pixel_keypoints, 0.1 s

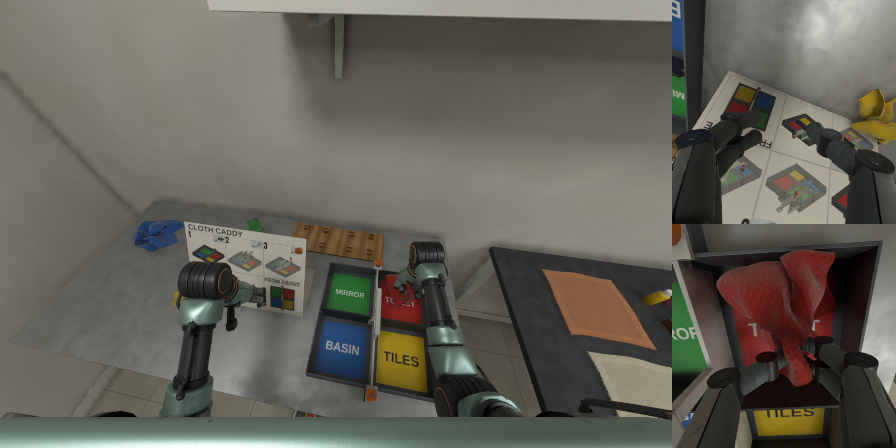R 238 234 769, 0 66 75, 99 13 -11, 2, tips 0 -1 142, 12 18 146, -12 19 146. L -249 222 635, 0 49 87, -98 15 -9, 44, tips 0 31 145, 12 -30 147, -12 -30 146. Base. Head 0 49. Camera 1620, 0 -66 -75

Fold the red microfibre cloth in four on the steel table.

R579563484567590485571591487t500512493i500487495m500486495 L395601500399618500425612501t500500500i500500500m500500500 B500500500
